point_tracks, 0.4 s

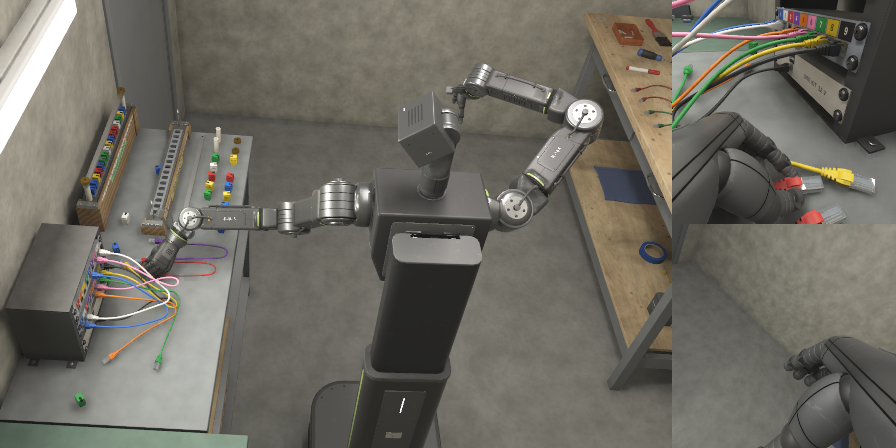R 363 -337 2106, -8 70 71, -2 -71 70, 81, tips 13 -10 103, 18 89 104, 3 90 105, -11 90 102, -24 88 86. L -551 126 2027, -74 45 50, 4 -71 70, 1, tips 12 -28 104, 16 -48 105, 6 -37 59, -8 -34 53, -18 -33 48. Base. Camera 1588, 8 -70 -71
0: (465.7, 75.4, 2.020)
1: (459.6, 119.9, 2.070)
2: (454.8, 99.5, 2.141)
3: (0.013, -0.010, 0.103)
4: (0.018, 0.089, 0.104)
5: (0.003, 0.090, 0.105)
6: (-0.011, 0.090, 0.102)
7: (-0.024, 0.088, 0.086)
10: (168.4, 248.9, 1.966)
11: (143.2, 264.1, 2.034)
12: (141.5, 269.8, 2.019)
13: (0.012, -0.028, 0.104)
14: (0.016, -0.048, 0.105)
15: (0.006, -0.037, 0.059)
16: (-0.008, -0.034, 0.053)
17: (-0.018, -0.033, 0.048)
base: (0.000, 0.000, 0.000)

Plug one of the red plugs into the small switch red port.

0: (465.7, 75.4, 2.020)
1: (459.6, 119.9, 2.070)
2: (454.9, 99.6, 2.141)
10: (169.6, 240.7, 1.937)
11: (144.0, 256.6, 2.005)
12: (142.4, 261.9, 1.991)
13: (0.016, -0.049, 0.096)
14: (0.017, -0.028, 0.095)
15: (0.006, -0.037, 0.055)
16: (-0.008, -0.034, 0.051)
17: (-0.018, -0.033, 0.046)
